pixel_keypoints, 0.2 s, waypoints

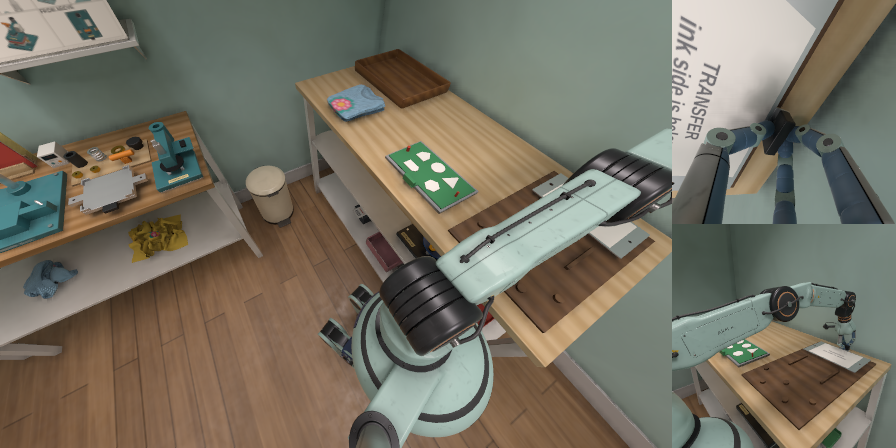R 857 -90 696, 28 36 89, 84 -55 -4, 8, tips 0 -21 146, 6 5 146, -5 5 146. Base. Camera 592, 0 -52 -86

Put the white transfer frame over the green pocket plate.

R811421490768460493781448491t500528484i468480470m531480469 B500500500
